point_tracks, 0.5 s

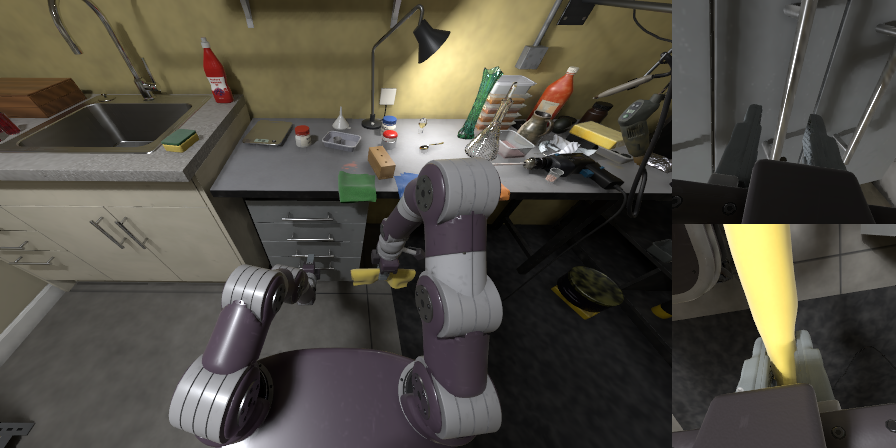R 156 164 752, 0 67 75, -1 -75 67, 21. L -113 170 1033, 0 -44 90, 0 90 44, 38. Base. Head 0 48. Camera 1292, 0 -67 -74
0: (387.4, 251.3, 0.662)
1: (382.3, 277.3, 0.738)
2: (380.4, 266.4, 0.765)
10: (307.8, 276.9, 0.926)
11: (310.8, 264.9, 1.046)
12: (310.2, 254.6, 1.021)
base: (0.000, 0.000, 0.000)
head: (-0.002, 0.838)

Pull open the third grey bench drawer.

0: (387.3, 251.2, 0.662)
1: (382.2, 277.0, 0.739)
2: (380.4, 266.7, 0.765)
10: (308.7, 271.6, 0.960)
11: (311.5, 260.5, 1.080)
12: (311.0, 250.5, 1.054)
